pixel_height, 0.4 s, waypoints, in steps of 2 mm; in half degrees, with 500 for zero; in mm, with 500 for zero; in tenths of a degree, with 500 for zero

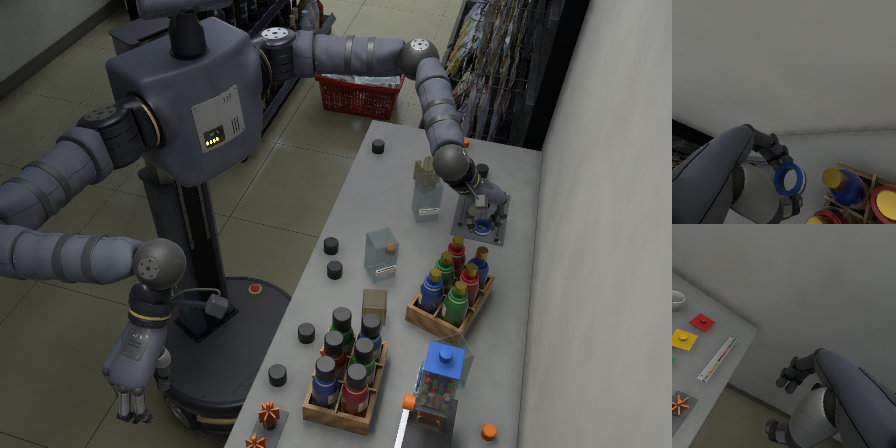R -264 836 463, 0 100 0, -37 0 -93, 38, tips 15 20 125, 23 74 125, 6 74 125, -10 40 66, -22 39 60. L 348 938 958, 0 100 1, -95 0 -32, 32, tips 16 -22 124, 24 -70 125, 6 -69 125, -10 -42 56, -22 -42 51. Base. Camera 1927, 1 70 71, 100 -2 0

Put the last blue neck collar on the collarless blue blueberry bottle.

R153397546500500500499t500500500i500500500m500500500r500500500l500500500 L485241493499516499485t501483496i499509498m500509497r500500500l500500500 B500500500
